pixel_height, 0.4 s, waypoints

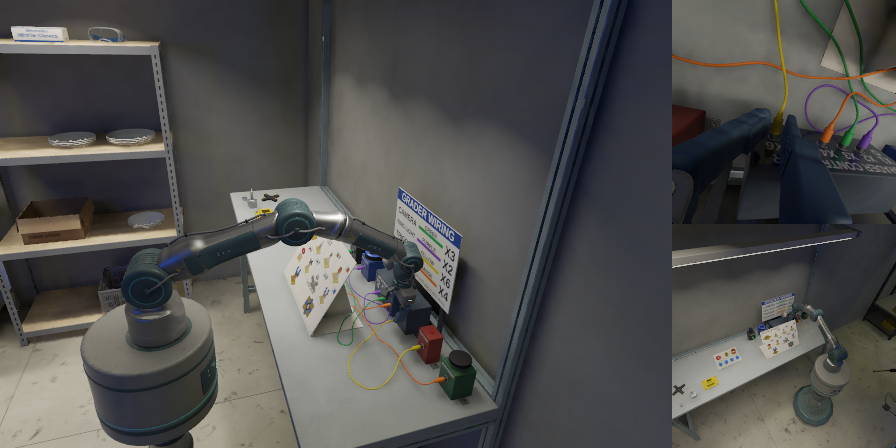R 228 881 1164, -6 98 18, -31 -19 93, 18. Base. Camera 957, 1 43 90, 100 -3 0

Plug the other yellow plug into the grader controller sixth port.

R391297149498502477540 B500501500
